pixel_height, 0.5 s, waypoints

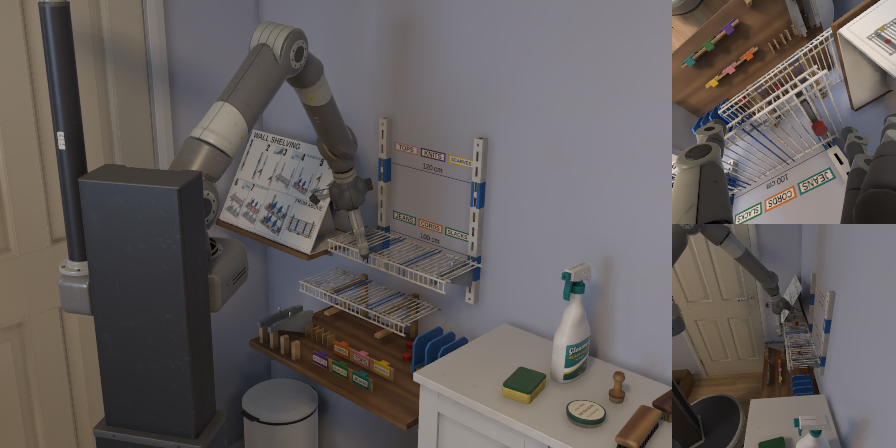R 55 784 2111, 19 95 25, -17 -22 96, 152, tips 0 -92 176, 30 125 157, 0 91 178, -30 124 157. Base. Camera 1131, 0 34 94, 100 0 0

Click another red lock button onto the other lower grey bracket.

R349242331525507492500t500498500i500501500m500500500r500499501 B500500500
